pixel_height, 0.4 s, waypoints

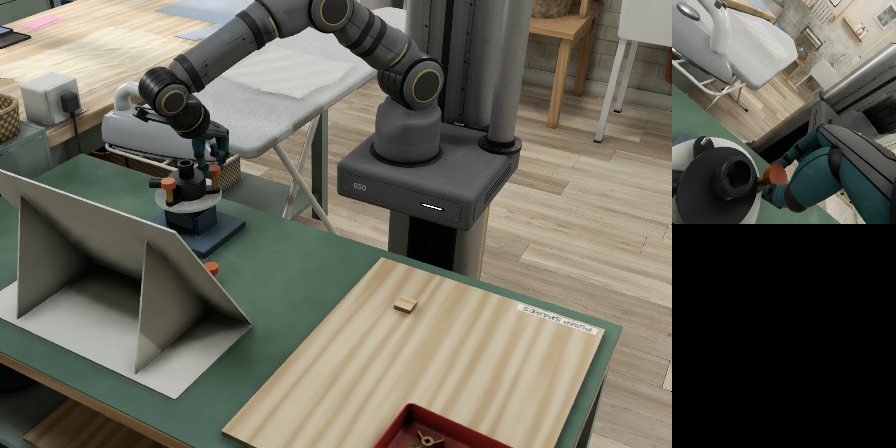R -218 677 1261, 0 100 0, 60 0 80, 12, tips 12 22 105, 13 55 106, 5 38 53. Base. Camera 811, 0 53 85, 100 -1 0

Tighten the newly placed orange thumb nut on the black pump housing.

R213167134500479500502t500499500i500502500m500500500 B500500500
